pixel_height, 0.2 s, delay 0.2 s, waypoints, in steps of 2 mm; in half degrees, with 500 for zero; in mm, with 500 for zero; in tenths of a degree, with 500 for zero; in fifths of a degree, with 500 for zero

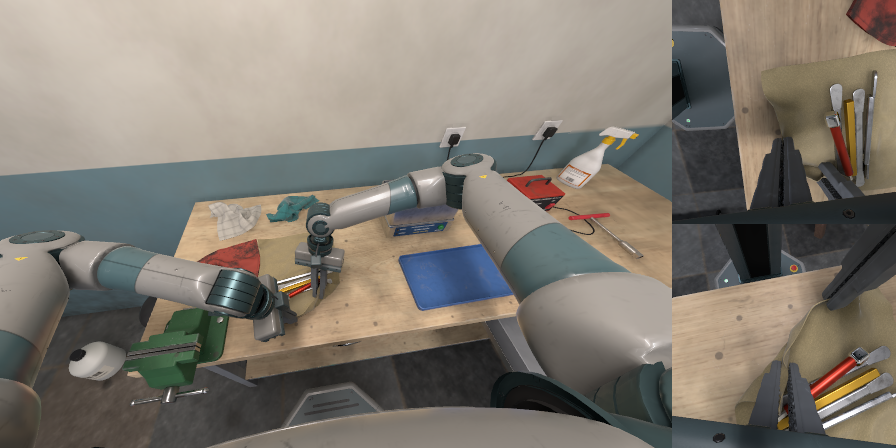R -52 655 300, -6 95 -30, -98 1 22, 10. L -120 625 215, 22 96 16, -29 -9 95, 2. Base. Head -8 48. Camera 1577, 0 75 66, 100 0 0

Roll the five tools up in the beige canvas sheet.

R322293467501527503491 L291317474497503496498 B500500500 E501500
